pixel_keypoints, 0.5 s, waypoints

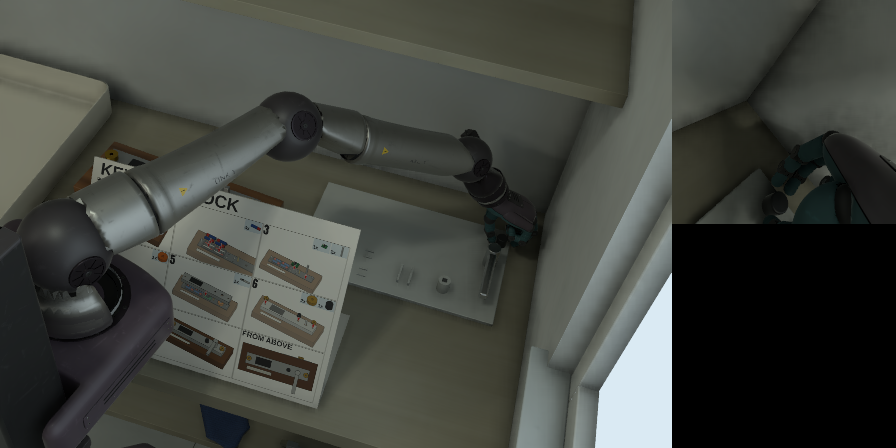R 313 25 1537, -10 68 73, 99 2 11, 26, tips 15 26 124, 23 68 126, 6 68 125, -10 40 66, -21 40 59. Base. Camera 1938, 9 -68 -73

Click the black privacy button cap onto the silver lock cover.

R681451500651518500677517500t500500500m500501499r500500500l500500500 B500500500
